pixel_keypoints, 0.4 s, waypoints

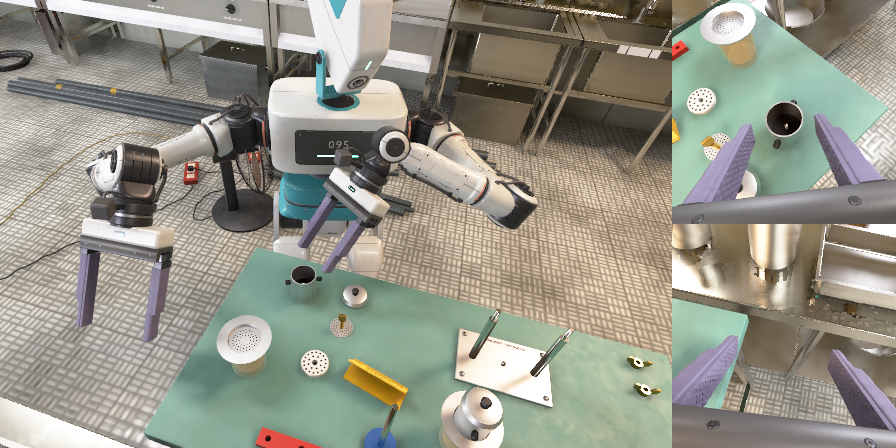R -352 162 642, -16 98 8, -98 -17 11, 104. L -39 61 800, -54 81 23, -61 -57 55, 70. Base. Camera 699, 5 -72 -69

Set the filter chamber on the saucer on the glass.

R291540500 L499502514 B500500500
